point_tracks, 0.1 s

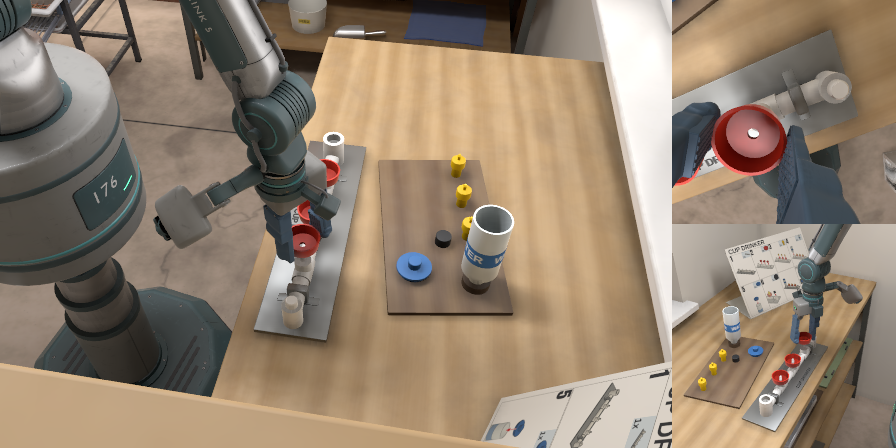R -69 36 892, 0 66 75, -76 49 -43, 51. Base. Camera 795, 0 -66 -75
0: (281.5, 189.8, 0.802)
1: (306.2, 235.6, 0.908)
2: (267.6, 260.7, 0.877)
base: (0.000, 0.000, 0.000)

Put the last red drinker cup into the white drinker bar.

0: (280.9, 192.4, 0.803)
1: (302.8, 239.9, 0.906)
2: (269.4, 261.4, 0.880)
